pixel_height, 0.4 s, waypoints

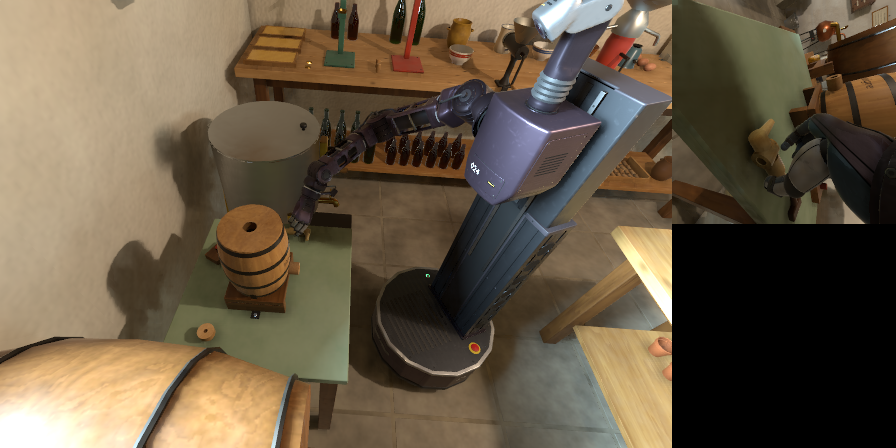R -90 812 708, -47 88 1, -1 0 -100, 25, tips 12 13 104, 13 65 105, 5 37 62, -8 34 55, -18 33 50. Base. Camera 841, 4 74 67, 100 -5 0

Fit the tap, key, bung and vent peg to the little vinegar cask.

R294230015500501501489t500508500i500490500m500500500l500500500
